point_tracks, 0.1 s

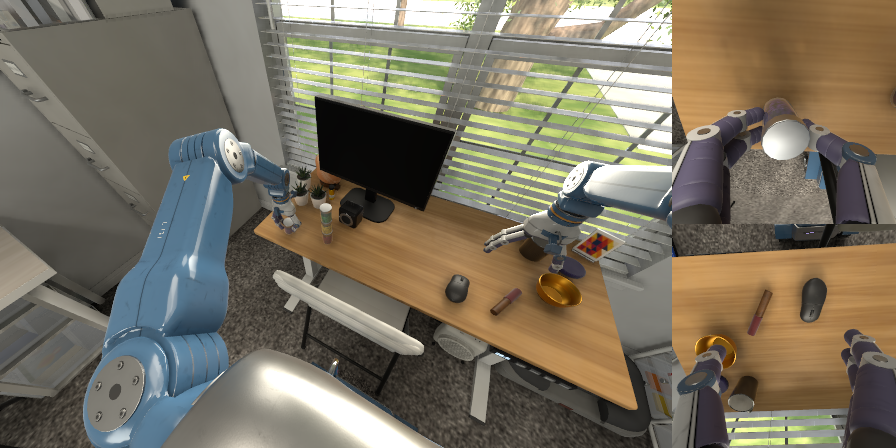R 477 84 586, 1 67 75, -88 -35 32, 126, tips 0 -75 146, 12 74 147, -12 74 147. L -187 11 897, 1 67 75, 88 34 -32, 33, tips 0 23 144, 12 -29 147, -12 -26 146. Camera 714, -1 -66 -75
0: (552.4, 224.6, 0.496)
1: (553.1, 266.9, 0.562)
2: (488.5, 244.6, 0.609)
3: (0.000, -0.075, 0.146)
4: (0.012, 0.074, 0.147)
5: (-0.012, 0.074, 0.147)
10: (282.1, 203.7, 0.807)
11: (293.3, 228.2, 0.888)
12: (282.3, 223.5, 0.905)
13: (0.000, 0.023, 0.144)
14: (0.012, -0.029, 0.147)
15: (-0.012, -0.026, 0.146)

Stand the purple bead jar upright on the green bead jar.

0: (552.2, 224.6, 0.497)
1: (553.0, 266.7, 0.563)
2: (488.4, 244.5, 0.610)
10: (282.2, 203.6, 0.808)
11: (291.9, 227.4, 0.892)
12: (283.9, 223.9, 0.904)
13: (0.000, 0.018, 0.143)
14: (0.012, -0.024, 0.145)
15: (-0.012, -0.022, 0.145)
